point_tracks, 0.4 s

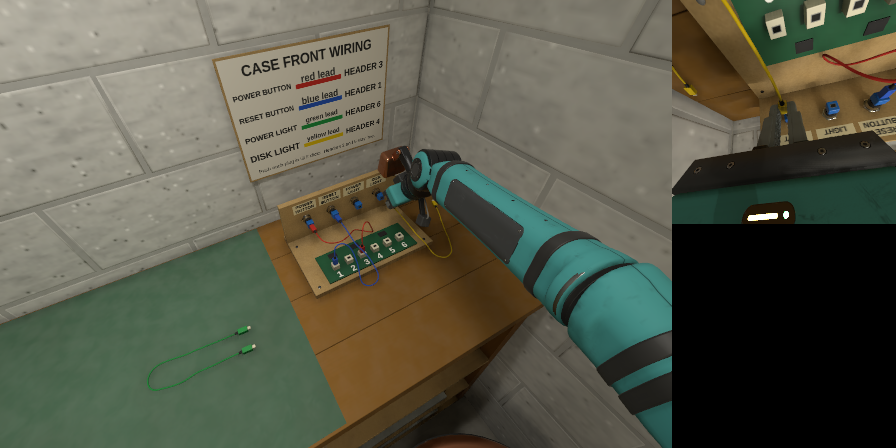R 157 -59 831, -21 22 95, -89 35 -28, 11. Camera 658, -5 -71 -71
0: (411.7, 186.9, 0.717)
1: (396.6, 199.7, 0.835)
2: (387.2, 203.4, 0.826)

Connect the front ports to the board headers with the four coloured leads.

0: (406.8, 185.6, 0.733)
1: (390.7, 198.9, 0.850)
2: (384.7, 201.3, 0.844)
